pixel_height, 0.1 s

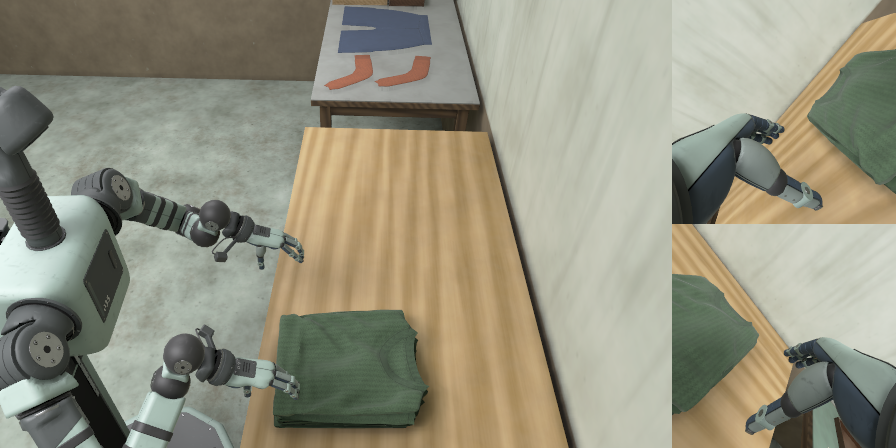R -137 945 556, 26 97 1, 97 -26 1, 81, tips 13 -11 103, 18 89 104, 4 89 105, -11 90 102. L -144 945 899, 25 97 1, -97 25 -2, 81, tips 13 11 103, 18 -89 104, 3 -90 105, -11 -90 102. Base. Camera 1188, -1 67 74, 100 1 0

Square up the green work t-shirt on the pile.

done
